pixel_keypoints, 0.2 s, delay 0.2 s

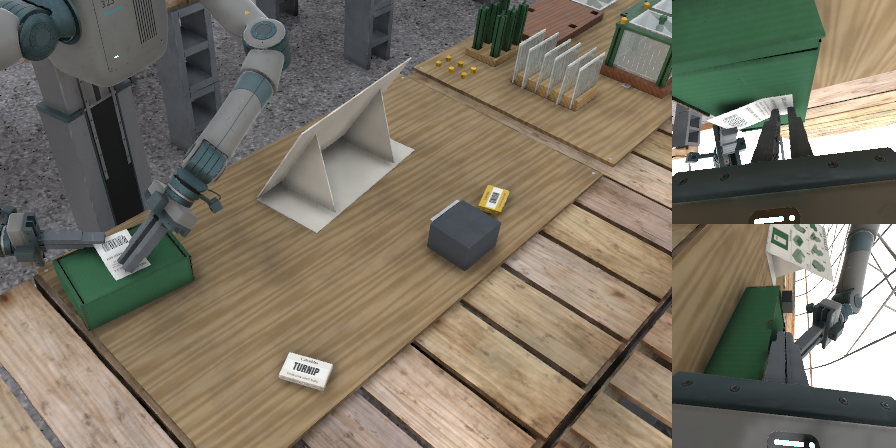R -497 33 1412, 98 -1 18, 14 -60 -79, 0. L -423 78 1365, -62 78 8, 59 53 -60, 13. Base. Camera 1083, 2 -73 -68

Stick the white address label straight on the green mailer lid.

R204523499265529503263514496 L325479502293555503286541503 B500500500
